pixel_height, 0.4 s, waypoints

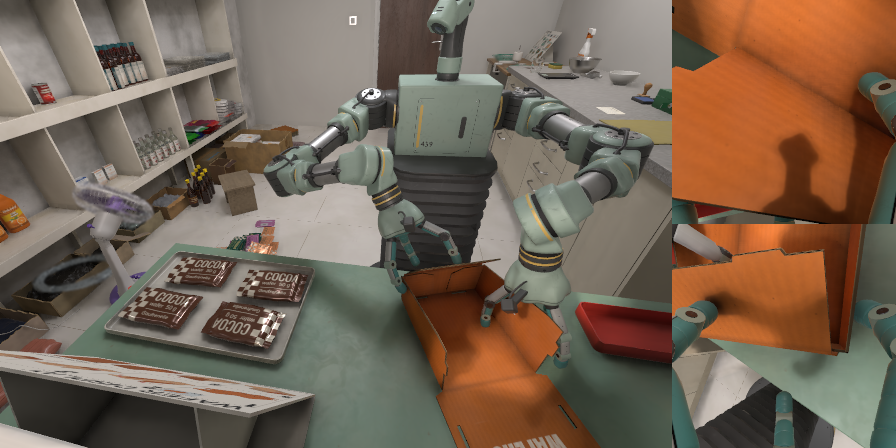R 169 446 484, 45 80 -41, -79 57 24, 121, tips 0 -68 146, 60 35 146, -58 34 147. L 347 497 372, 16 98 -12, -91 19 37, 131, tips 0 75 146, 63 -36 147, -63 -36 147. Base. Camera 527, -2 56 83, 100 3 0

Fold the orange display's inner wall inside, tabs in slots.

R427272078499518534499t500499500i499497501m499500500 L528329021500502495499t500499501i500500500m500500500 B500500500
